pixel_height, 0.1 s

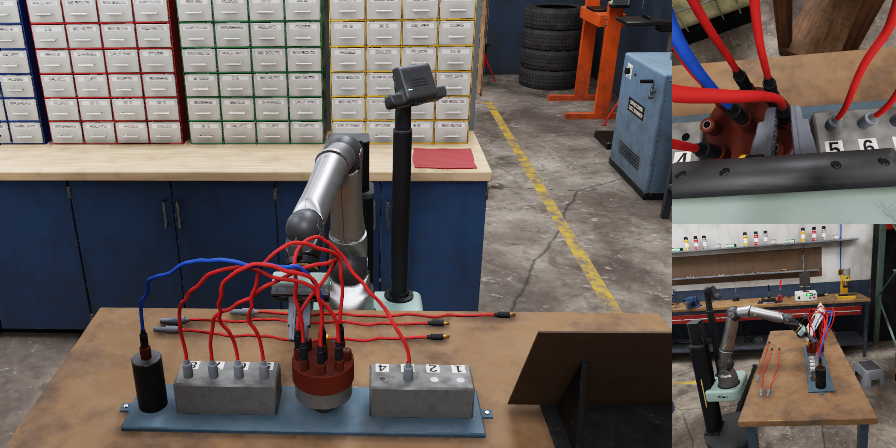R -83 742 1153, -5 68 -74, -100 -1 5, 14. Base. Camera 917, -1 41 91, 100 2 0

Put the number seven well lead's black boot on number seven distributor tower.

R298341160503500500487 B500500500
